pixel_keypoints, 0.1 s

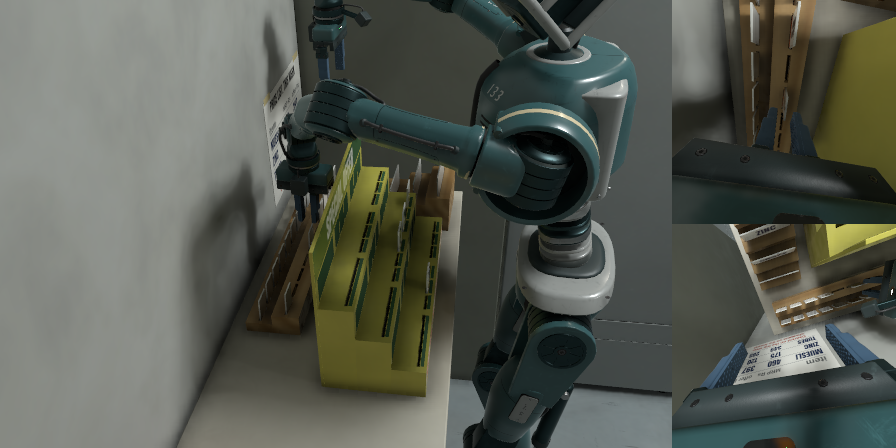R -7 -338 1533, 6 83 55, -27 55 -79, 110. L -60 -18 1463, 5 83 56, 95 13 -28, 20. Base. Camera 922, -6 -83 -56

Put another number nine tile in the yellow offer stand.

R492196500 L468422506481495506464493504 B500500500
